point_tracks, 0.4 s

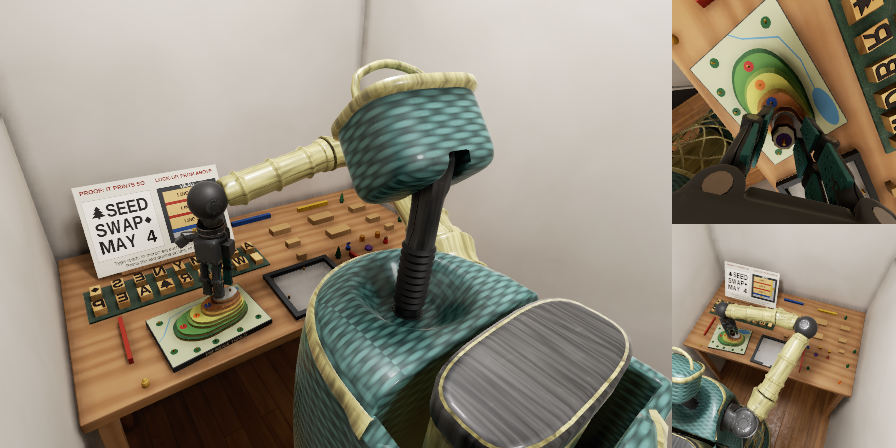R -296 149 972, -5 87 49, 20 -47 86, 38. Base. Camera 740, 5 -87 -49
0: (211.9, 241.8, 0.914)
1: (211.5, 289.5, 0.947)
2: (222.3, 275.6, 0.997)
base: (0.000, 0.000, 0.000)

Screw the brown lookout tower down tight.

0: (212.0, 242.0, 0.914)
1: (217.4, 286.7, 0.959)
2: (216.9, 278.4, 0.987)
